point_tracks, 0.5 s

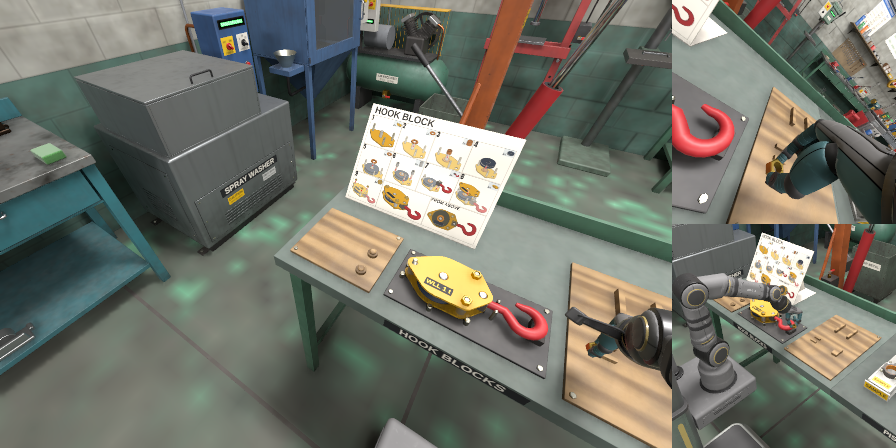R 452 213 492, 0 72 69, 80 -42 44, 6, tips 13 26 104, 13 52 105, 5 37 53. Base. Camera 589, 0 -72 -69
0: (649.8, 311.3, 0.409)
1: (593.3, 350.8, 0.486)
2: (599.2, 341.7, 0.498)
3: (0.013, 0.026, 0.104)
4: (0.013, 0.052, 0.105)
5: (0.005, 0.037, 0.053)
base: (0.000, 0.000, 0.000)

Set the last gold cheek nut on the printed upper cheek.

0: (543.9, 259.9, 0.470)
1: (512.8, 303.2, 0.546)
2: (511.5, 294.6, 0.560)
3: (0.014, 0.042, 0.099)
4: (0.016, 0.037, 0.099)
